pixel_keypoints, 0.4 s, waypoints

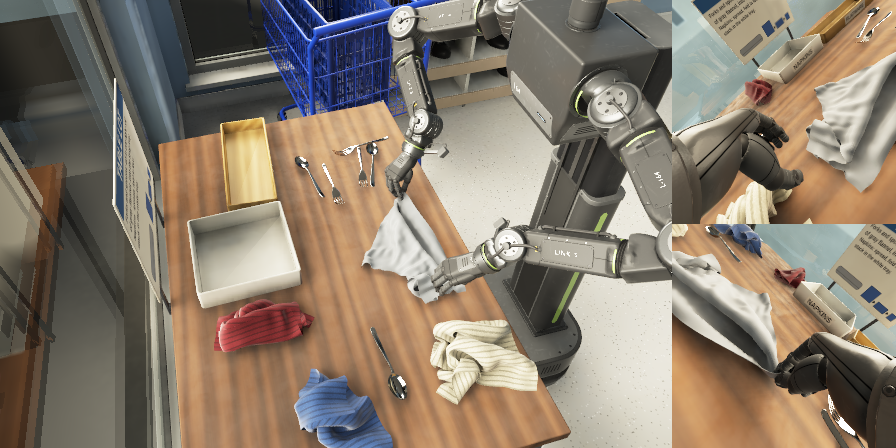R 179 -80 1510, 10 76 65, -83 42 -37, 0, tips 13 41 103, 19 44 106, 4 41 107, -11 39 102, -23 40 92. L 259 127 1226, 2 57 82, 100 -1 -2, 40, tips 12 -13 104, 17 -66 105, 3 -66 105, -10 -66 102, -24 -68 92. Base. Camera 1906, -3 -67 -74

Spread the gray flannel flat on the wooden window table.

R563400499567452499561456499t505527483i497480490m500487492r500501500l500500500 L622543501626584501602584501t500496500i500504500m500504500r500504500l500505500 B500500500
